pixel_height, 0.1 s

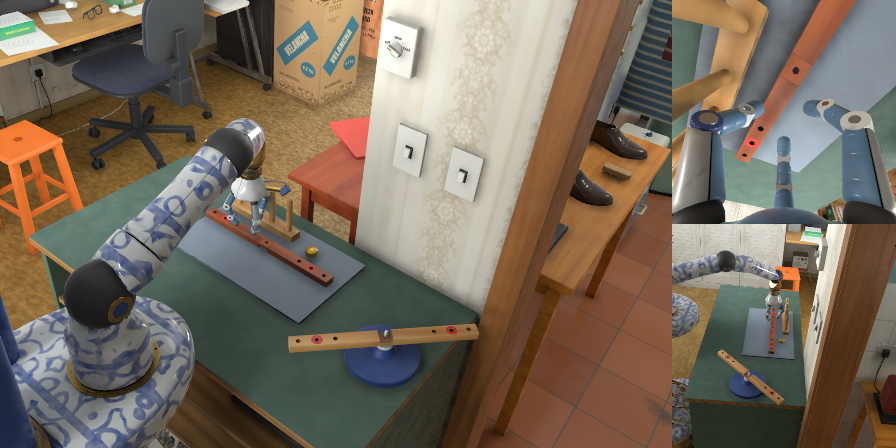R -146 1041 1321, -1 100 -1, -61 -1 -79, 52, tips 0 -34 146, 29 17 147, -30 17 147. Base. Camera 1114, 5 61 79, 100 -8 0

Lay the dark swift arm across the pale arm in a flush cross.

R249222068501500500501t500500500i500500500m500500500 B500500500
